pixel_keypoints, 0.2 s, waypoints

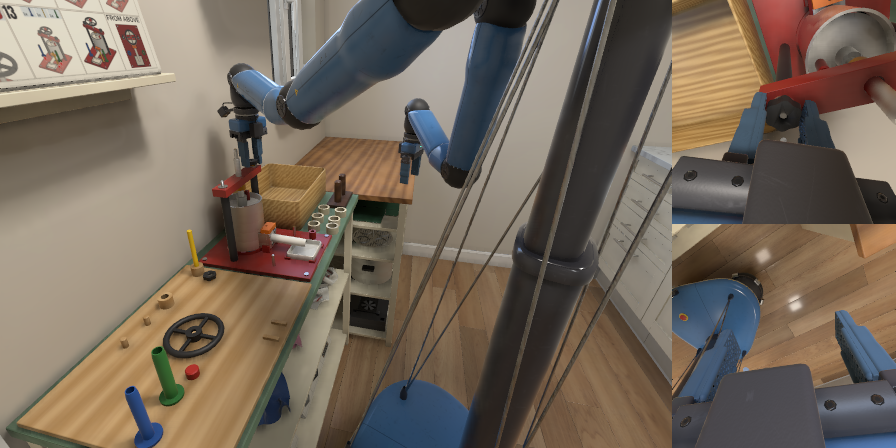R 261 -170 1220, -1 89 47, 53 -39 75, 94. L -247 -185 1011, -1 88 47, -64 35 -69, 34. Base. Camera 557, 1 -88 -47

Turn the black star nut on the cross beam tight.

R576377499566434499578420500 L411342499407408496425400501
